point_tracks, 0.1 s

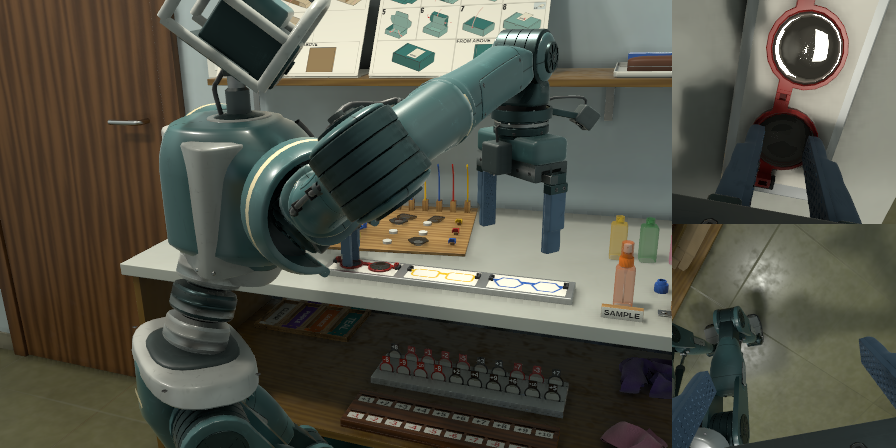R 225 6 844, 5 95 31, 42 27 -87, 110. L 33 73 1488, 5 95 31, -40 31 -87, 31. Base. Camera 1365, -5 -95 -31
0: (519.6, 131.9, 0.807)
1: (484.4, 214.2, 0.901)
2: (552.5, 242.6, 0.788)
10: (347.8, 204.1, 1.451)
11: (345.7, 260.6, 1.466)
12: (354.4, 252.5, 1.510)
base: (0.000, 0.000, 0.000)

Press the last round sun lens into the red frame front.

0: (520.7, 131.4, 0.808)
1: (485.3, 213.6, 0.902)
2: (553.4, 241.8, 0.789)
10: (348.4, 207.0, 1.454)
11: (346.1, 263.3, 1.469)
12: (354.7, 255.3, 1.513)
